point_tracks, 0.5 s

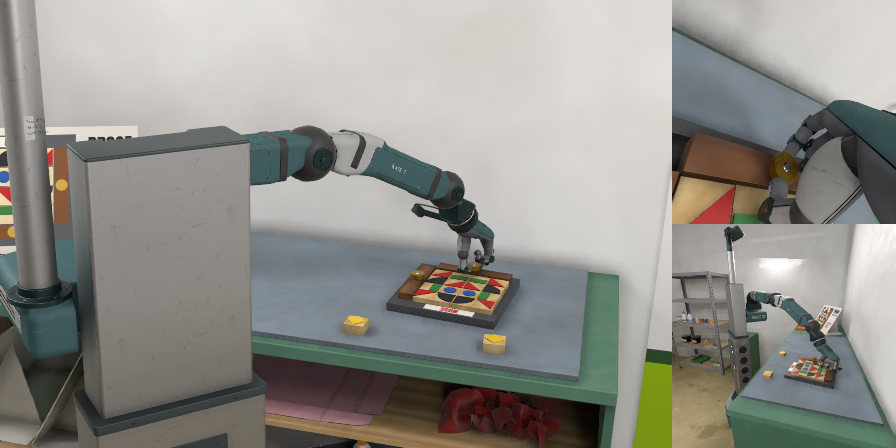R 298 104 2072, 2 96 29, 76 -20 61, 11, tips 17 28 105, 19 65 107, 6 43 72. Base. Camera 821, 2 -94 -33
0: (476.0, 217.7, 2.037)
1: (469.6, 273.1, 2.062)
2: (479.3, 269.8, 2.081)
3: (0.017, 0.028, 0.105)
4: (0.019, 0.065, 0.107)
5: (0.006, 0.043, 0.072)
base: (0.000, 0.000, 0.000)

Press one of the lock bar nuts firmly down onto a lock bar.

0: (478.7, 219.1, 2.029)
1: (470.3, 272.4, 2.067)
2: (477.3, 270.5, 2.078)
3: (0.019, 0.045, 0.098)
4: (0.021, 0.047, 0.098)
5: (0.006, 0.043, 0.066)
